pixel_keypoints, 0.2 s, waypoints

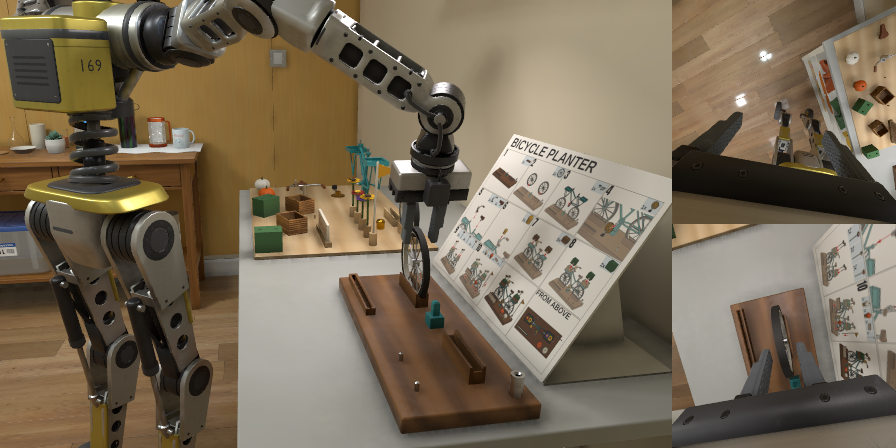R 134 16 843, -6 84 54, 98 -4 17, 34. L -493 -434 1429, -1 95 30, 89 15 -44, 110. Base. Camera 404, 1 -95 -30

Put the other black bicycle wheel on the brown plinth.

R596392485 L314189500
